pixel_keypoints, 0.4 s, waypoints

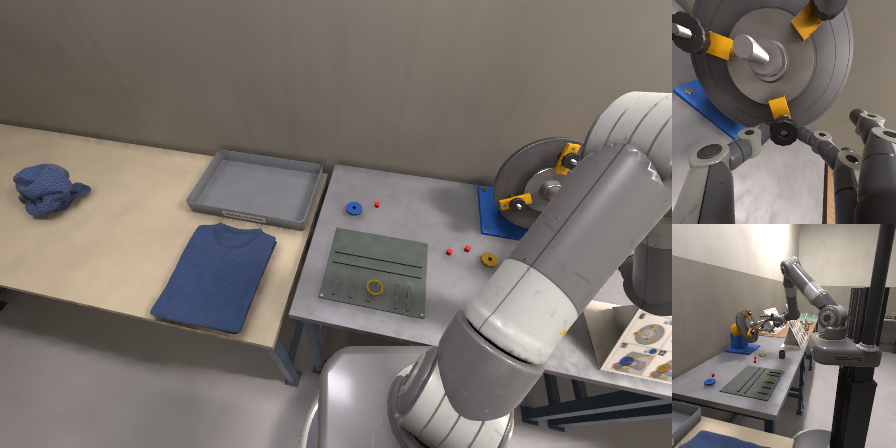R 655 -11 803, 19 -46 87, 76 -49 -43, 33, tips 0 -30 176, 30 94 176, 0 27 178, -30 95 176. Base. Head 0 54. Camera 1694, 0 -59 -81

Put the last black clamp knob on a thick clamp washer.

R771524511736496506753485514t500511497i500500500m500483495r500500499 B500500500
